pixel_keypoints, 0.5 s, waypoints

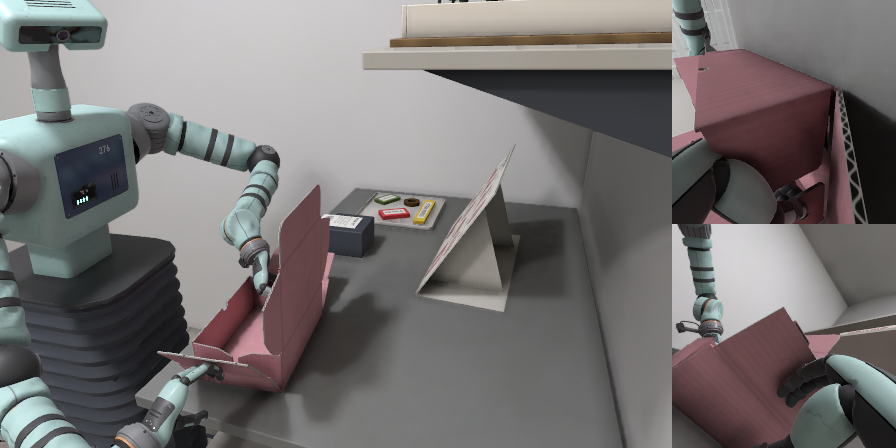R -195 259 726, 47 21 86, 26 -96 9, 48, tips 12 9 104, 18 69 105, 3 69 105. L -97 161 1026, 82 56 13, 18 -47 87, 0, tips 13 -26 103, 17 -35 103, 4 -35 104. Base. Camera 578, -3 -92 -39

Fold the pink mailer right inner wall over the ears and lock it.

R349731544392746550400678549t500500500i500500500m500500500 L407565501455607501453615501t503467483i498517489m502515488 B500500500
